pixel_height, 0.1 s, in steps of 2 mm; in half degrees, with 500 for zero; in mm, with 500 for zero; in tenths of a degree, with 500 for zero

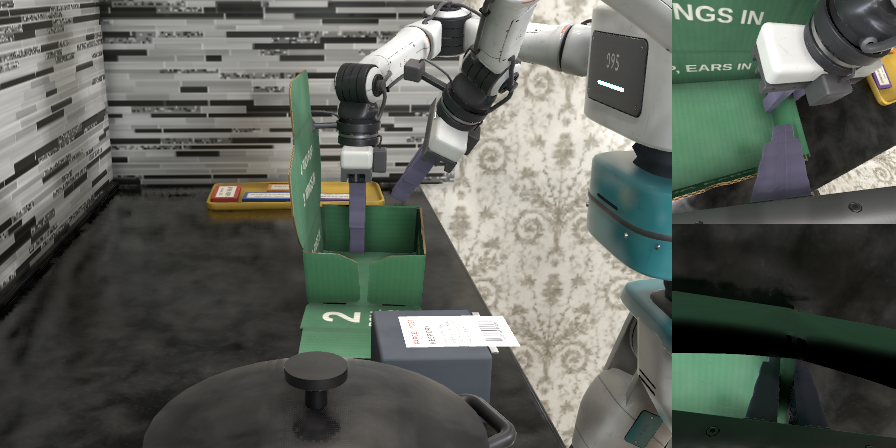R 35 405 1251, 0 100 0, 8 0 100, 9. L 101 305 1203, -40 78 48, 18 -45 88, 0. Base. Camera 1291, 0 28 96, 100 0 0

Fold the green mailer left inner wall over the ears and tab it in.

R356243443500500500499 L397195496498483477500 B500500500
